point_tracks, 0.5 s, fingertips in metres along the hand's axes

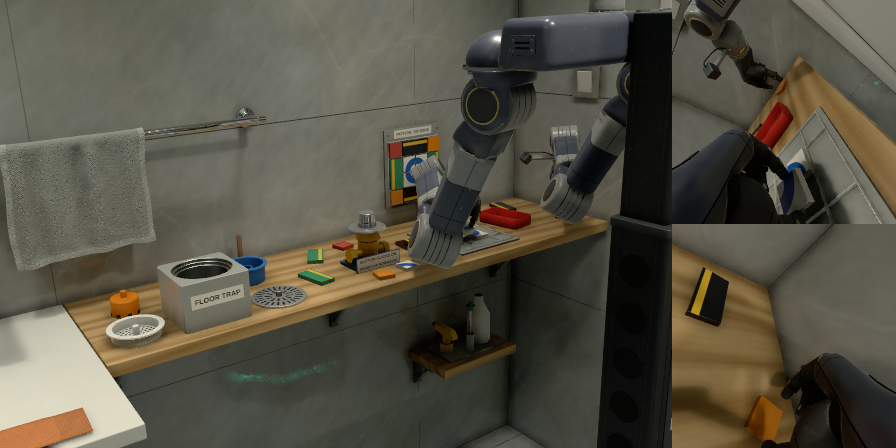R 636 -56 1988, 21 94 25, 14 -29 95, 31, tips 15 15 125, 15 78 125, 6 44 74, -10 40 66, -21 39 60. L 328 8 1804, 5 78 62, -81 40 -43, 23, tips 15 -20 124, 15 -71 126, 6 -45 65, -10 -42 58, -22 -41 52. Base. Camera 1400, -5 -96 -29
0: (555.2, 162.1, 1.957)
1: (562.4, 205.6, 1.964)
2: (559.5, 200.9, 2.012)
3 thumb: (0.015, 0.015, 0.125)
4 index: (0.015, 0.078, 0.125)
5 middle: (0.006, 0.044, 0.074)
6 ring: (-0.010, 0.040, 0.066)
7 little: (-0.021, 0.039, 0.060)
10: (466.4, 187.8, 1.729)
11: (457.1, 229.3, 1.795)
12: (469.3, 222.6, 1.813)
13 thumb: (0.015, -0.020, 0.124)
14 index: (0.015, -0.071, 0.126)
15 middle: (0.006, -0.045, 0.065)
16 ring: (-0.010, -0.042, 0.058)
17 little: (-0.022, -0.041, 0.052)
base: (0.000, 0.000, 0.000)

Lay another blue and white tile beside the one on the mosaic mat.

0: (555.2, 162.1, 1.957)
1: (562.5, 205.6, 1.964)
2: (559.6, 201.0, 2.012)
3 thumb: (0.015, 0.016, 0.125)
4 index: (0.015, 0.077, 0.125)
5 middle: (0.006, 0.043, 0.074)
6 ring: (-0.010, 0.040, 0.065)
10: (466.0, 194.5, 1.735)
11: (459.0, 234.4, 1.804)
12: (466.7, 230.2, 1.815)
13 thumb: (0.015, -0.027, 0.123)
14 index: (0.016, -0.063, 0.124)
17 little: (-0.021, -0.041, 0.052)
